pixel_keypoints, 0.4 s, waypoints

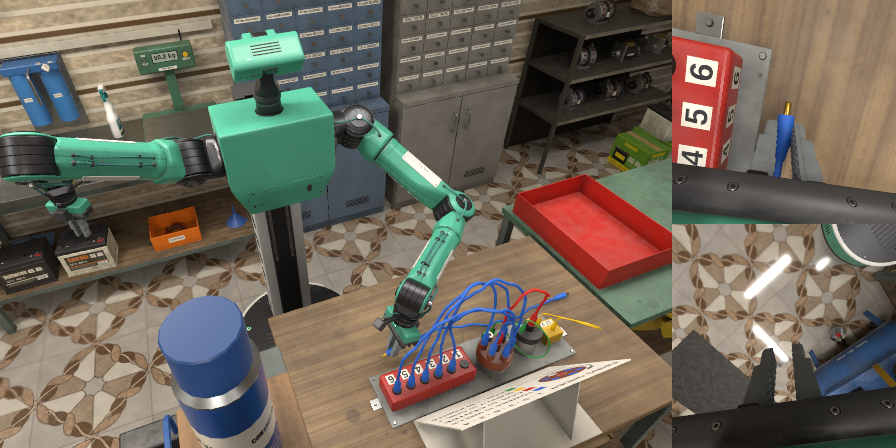R -786 25 1377, 4 76 65, 99 8 -15, 17. L 157 347 1231, -18 80 57, -37 -59 72, 15. Base. Camera 1128, -3 -76 -65

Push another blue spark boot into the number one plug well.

R231465500 L565636467569670474571680481 B500500500
